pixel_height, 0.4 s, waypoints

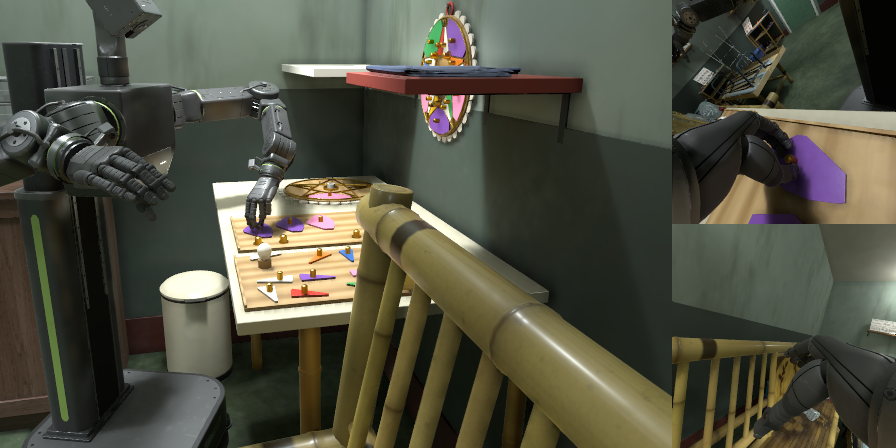R -224 179 691, 72 69 -8, 45 -54 -71, 81, tips 13 -10 103, 18 89 104, 3 90 105, -11 90 102, -24 88 86. L -194 409 1365, -1 100 0, 38 1 93, 18, tips 13 -24 104, 20 -56 105, 6 -53 105, -8 -34 55, -18 -33 50. Base. Camera 437, 0 29 96, 100 -1 0

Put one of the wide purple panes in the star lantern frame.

R156201258i500500500m500500500r500500500 L257224024500500500482t500495500i500505500m500508500l500500499 B500500500
